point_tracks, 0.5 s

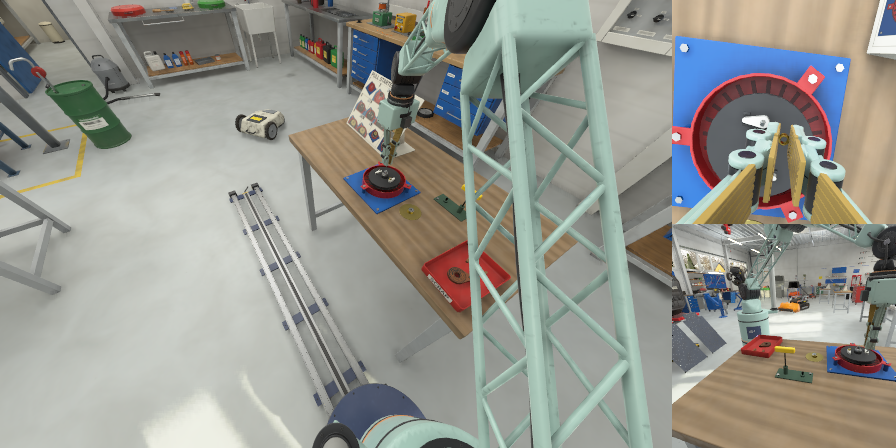R 224 -280 968, 0 62 79, 86 -40 31, 10. Base. Camera 696, 0 -62 -78
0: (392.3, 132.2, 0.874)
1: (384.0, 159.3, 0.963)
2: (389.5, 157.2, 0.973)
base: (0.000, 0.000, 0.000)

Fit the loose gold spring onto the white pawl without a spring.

0: (386.8, 133.9, 0.866)
1: (380.0, 160.8, 0.957)
2: (383.8, 159.4, 0.963)
